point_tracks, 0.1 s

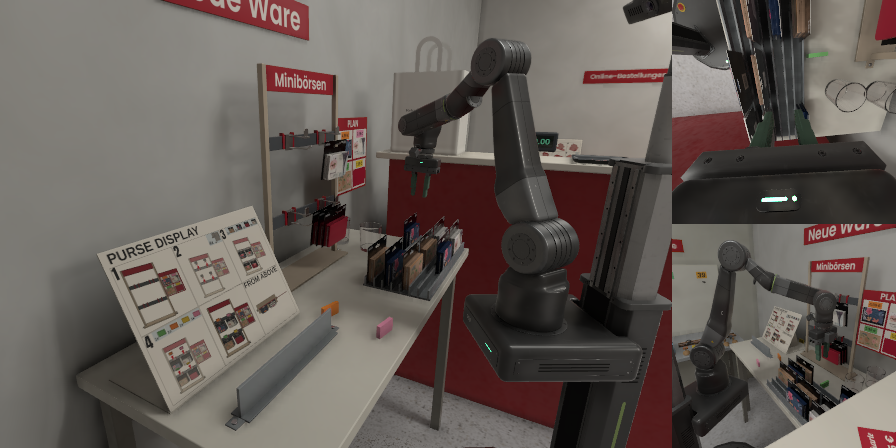R 285 -107 1329, -5 95 30, -88 -19 44, 30. Base. Camera 524, 1 -96 -29
0: (422.2, 156.6, 1.292)
1: (425.2, 192.8, 1.318)
2: (411.1, 190.6, 1.340)
base: (0.000, 0.000, 0.000)

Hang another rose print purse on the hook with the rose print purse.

0: (430.4, 164.9, 1.321)
1: (433.8, 200.1, 1.346)
2: (419.7, 198.1, 1.368)
